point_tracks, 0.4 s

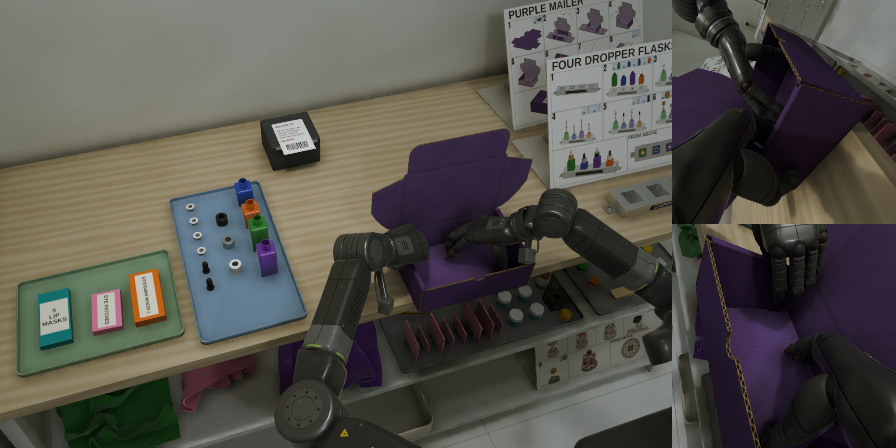R 291 83 1325, -4 67 74, -90 -36 26, 96, tips 15 -12 122, 21 106 124, 4 106 125, -12 106 121, -28 104 102. L 139 74 1300, -3 21 98, -95 29 -9, 17, tips 15 -33 123, 21 -65 125, 4 -63 126, -13 -62 122, -28 -61 109. Base. Camera 1838, 2 -68 -73
0: (487.5, 224.5, 1.236)
1: (501.6, 273.2, 1.310)
2: (448.4, 252.5, 1.341)
3: (0.015, -0.012, 0.122)
4: (0.021, 0.106, 0.124)
5: (0.004, 0.106, 0.125)
6: (-0.012, 0.106, 0.121)
7: (-0.028, 0.104, 0.102)
10: (411.6, 249.4, 1.183)
11: (394.6, 261.8, 1.299)
12: (411.5, 256.6, 1.302)
13: (0.015, -0.033, 0.123)
14: (0.021, -0.065, 0.125)
15: (0.004, -0.063, 0.126)
16: (-0.013, -0.062, 0.122)
17: (-0.028, -0.061, 0.109)
base: (0.000, 0.000, 0.000)

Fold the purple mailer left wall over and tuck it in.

0: (486.3, 230.3, 1.248)
1: (499.9, 277.6, 1.322)
2: (450.3, 259.5, 1.351)
3: (0.011, -0.007, 0.123)
5: (0.005, 0.100, 0.127)
6: (-0.012, 0.107, 0.121)
10: (410.2, 248.8, 1.182)
11: (397.2, 259.8, 1.299)
12: (406.4, 256.9, 1.300)
13: (0.019, -0.059, 0.114)
14: (0.020, -0.049, 0.120)
15: (0.004, -0.048, 0.119)
16: (-0.012, -0.057, 0.120)
